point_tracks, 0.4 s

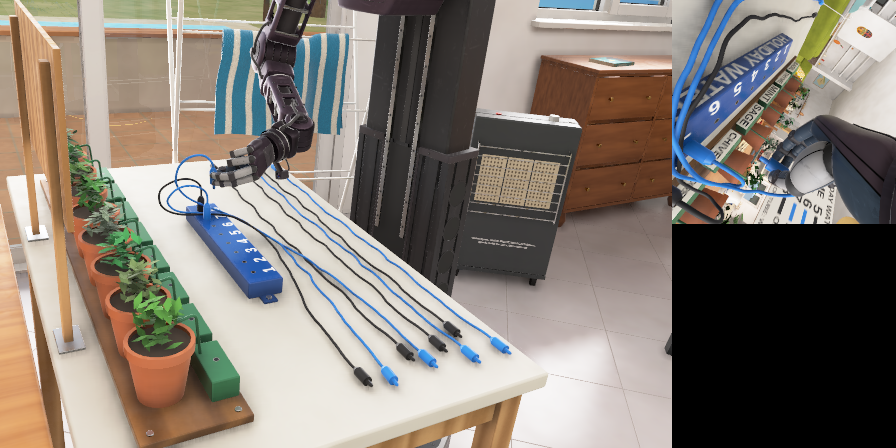R -216 -87 1173, -95 24 -19, 28 41 -87, 8, tips 13 29 104, 20 50 105, 5 51 106, -8 36 47, -18 35 43. Base. Camera 536, 9 -91 -40
0: (279.9, 160.1, 1.196)
1: (215.1, 172.3, 1.186)
2: (216.9, 177.8, 1.161)
3: (0.013, 0.029, 0.104)
4: (0.020, 0.050, 0.105)
5: (0.005, 0.051, 0.106)
6: (-0.008, 0.036, 0.047)
7: (-0.018, 0.035, 0.043)
base: (0.000, 0.000, 0.000)

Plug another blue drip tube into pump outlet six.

0: (280.7, 179.3, 1.195)
1: (215.7, 190.4, 1.184)
2: (216.5, 194.2, 1.166)
3: (0.015, 0.047, 0.097)
4: (0.018, 0.042, 0.102)
5: (0.005, 0.042, 0.102)
7: (-0.018, 0.034, 0.044)
